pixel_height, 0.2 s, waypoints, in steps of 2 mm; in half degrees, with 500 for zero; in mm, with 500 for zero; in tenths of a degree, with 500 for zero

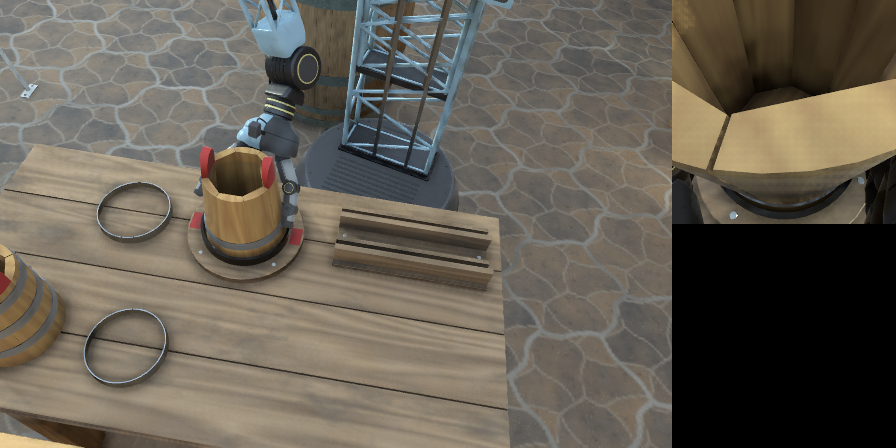R -115 797 616, -27 65 -71, -91 6 40, 145, tips 0 -86 177, 30 94 176, 0 83 179, -30 99 175. Base. Camera 1630, 6 81 58, 100 -7 0

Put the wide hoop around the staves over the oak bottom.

R249204414500500499485t500521504i500500500m500467504r500500500 B500500500
